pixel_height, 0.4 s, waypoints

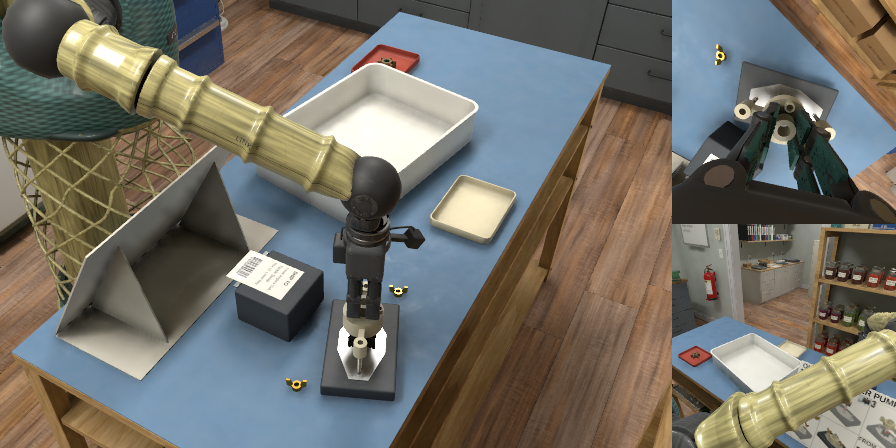R 48 858 780, 0 100 0, -11 0 -99, 23. Base. Camera 989, 0 67 75, 100 0 0

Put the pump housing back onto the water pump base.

R363304122500501500477 B500500500
